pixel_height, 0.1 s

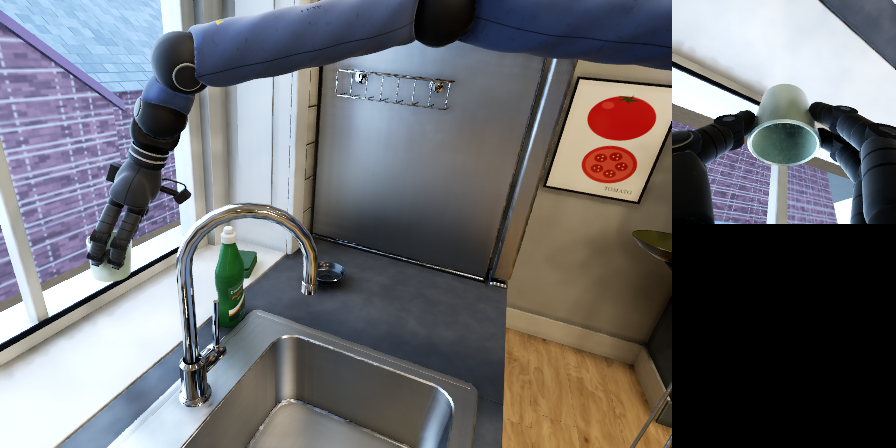R -373 366 639, -38 93 -5, 11 -1 -99, 57, tips 0 -40 176, 15 35 177, -15 43 178. Camera 570, 3 41 91, 100 -8 0

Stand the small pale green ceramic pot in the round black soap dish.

R130238207500503500485t500515497i500494499m500483497
